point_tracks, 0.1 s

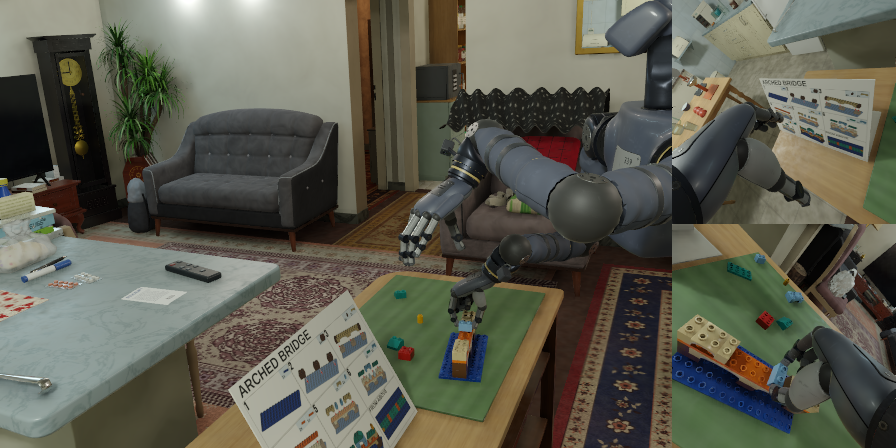R 317 242 1572, 1 95 30, -96 -8 28, 15, tips 15 26 124, 15 66 125, 6 45 63, -10 42 56, -22 42 51. L 178 49 1181, 6 96 29, 92 -16 34, 96, tips 15 12 123, 21 -106 124, 4 -106 125, -13 -107 122, -28 -104 102. Base. Camera 792, -6 -96 -29
0: (466.8, 276.2, 1.536)
1: (471.6, 322.5, 1.567)
2: (457.2, 320.8, 1.577)
3: (0.015, 0.026, 0.124)
4: (0.015, 0.066, 0.125)
5: (0.006, 0.045, 0.063)
6: (-0.010, 0.042, 0.056)
7: (-0.022, 0.042, 0.051)
10: (430.5, 186.1, 1.146)
11: (458.8, 243.9, 1.201)
12: (403.8, 255.2, 1.161)
13: (0.015, 0.012, 0.123)
14: (0.021, -0.106, 0.124)
15: (0.004, -0.106, 0.125)
16: (-0.013, -0.107, 0.122)
17: (-0.028, -0.104, 0.102)
base: (0.000, 0.000, 0.000)

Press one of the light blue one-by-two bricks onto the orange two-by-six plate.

0: (466.5, 277.4, 1.538)
1: (468.6, 323.2, 1.571)
2: (460.3, 322.4, 1.576)
3: (0.017, 0.046, 0.118)
4: (0.018, 0.046, 0.118)
6: (-0.010, 0.042, 0.057)
7: (-0.021, 0.042, 0.051)
10: (430.3, 186.1, 1.147)
11: (458.7, 243.8, 1.201)
12: (403.7, 255.1, 1.161)
